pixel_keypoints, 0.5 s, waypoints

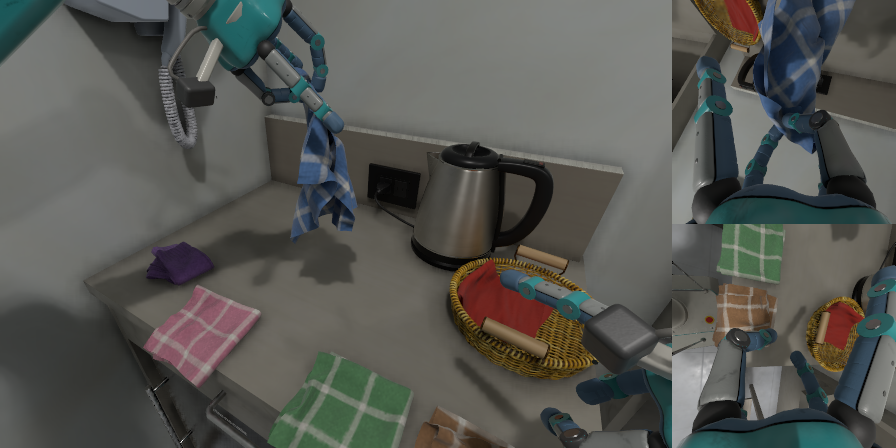R 173 131 229, -22 44 87, 89 -27 37, 26, tips 0 -19 123, 96 0 109, 0 20 123, -96 0 109. L -27 -151 359, 62 36 70, -71 63 31, 0, tips 0 7 120, 83 0 119, 0 -6 119, -76 0 121. Base. Head 17 32. Camera 507, 0 -85 -52

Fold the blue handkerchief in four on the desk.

R824638801632660684663631677t500500500i500500500m500500500r500500500 L382163500469308500482288500t500492495i502500499m500512492r500500500 B500500500
